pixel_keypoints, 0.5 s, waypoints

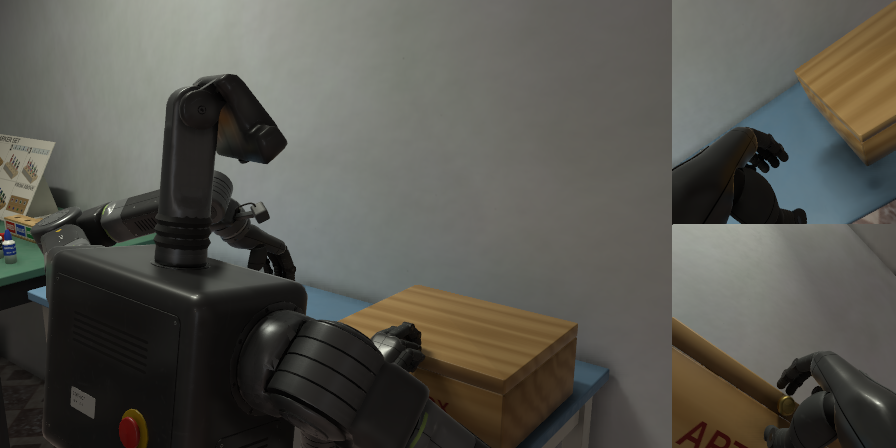R 113 219 1140, 60 19 78, 24 -97 6, 44, tips 15 18 124, 23 77 125, 6 77 125, -10 40 66, -22 39 59. L -117 125 1295, 9 98 18, -64 20 -74, 59, tips 15 -10 125, 21 -84 126, 4 -84 126, -13 -84 122, -27 -87 109. Base. Camera 615, -1 -97 -25

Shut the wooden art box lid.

R525695496561738495572664496t500491500i501508500m500508500r500500500l500500500 L429505500417611496453590504t500507500i500493500m500493500r500493500l500495499 B500500500
